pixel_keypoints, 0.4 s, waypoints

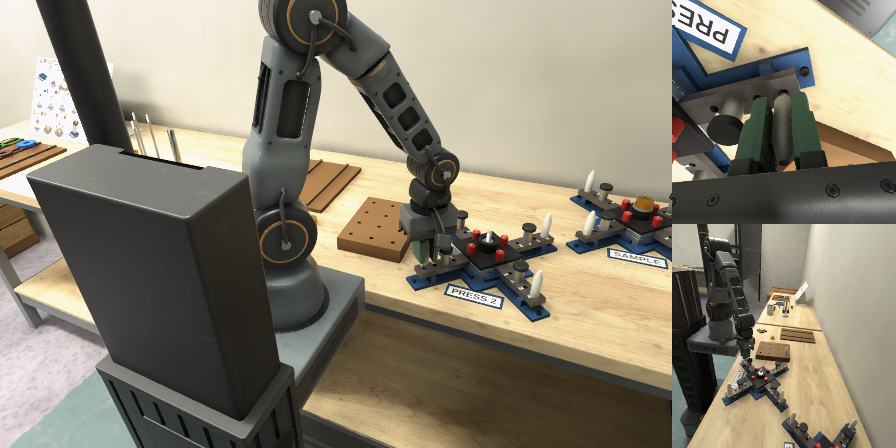R 176 56 878, 4 84 54, -97 17 -19, 15. Base. Camera 1465, -5 -84 -54

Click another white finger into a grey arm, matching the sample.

R592466506595543504581547506 B500500500
